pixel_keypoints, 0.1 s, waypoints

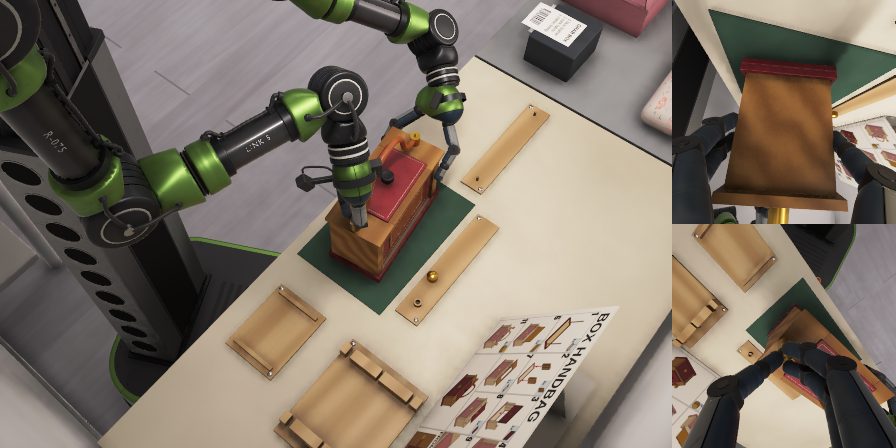R 30 -18 1237, 5 49 87, -25 -84 48, 0, tips 0 -9 145, 12 7 145, -12 5 145. L 146 -120 1415, -41 89 18, 84 45 -30, 94, tips 0 56 145, 12 -55 147, -12 -55 147. Base. Camera 2039, -4 -50 -86

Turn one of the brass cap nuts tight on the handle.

R518418495523485495515472495t500500500i500500500m500504502 L604315500600421502553386498t500495500i500505501m500505501 B500500500
